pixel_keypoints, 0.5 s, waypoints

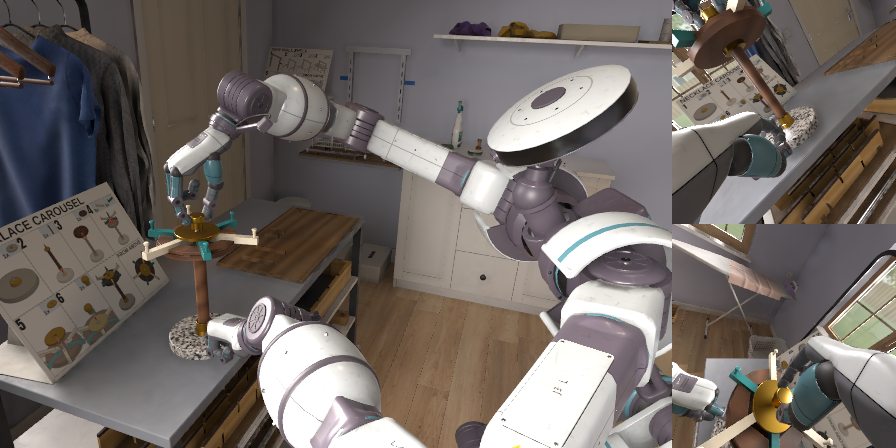R -278 -20 969, -5 93 37, -85 15 -50, 11, tips 14 36 154, 29 79 155, 9 55 88. L -219 287 977, -24 83 51, 75 49 -45, 0, tips 45 -96 117, 40 -136 149, 8 -50 80. Base. Camera 1469, 4 -93 -37

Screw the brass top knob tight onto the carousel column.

R356396500369482502351486498t506495500i495507500m500500500 L397654506395724502388715503t500500501i499514505m500500500 B500500500
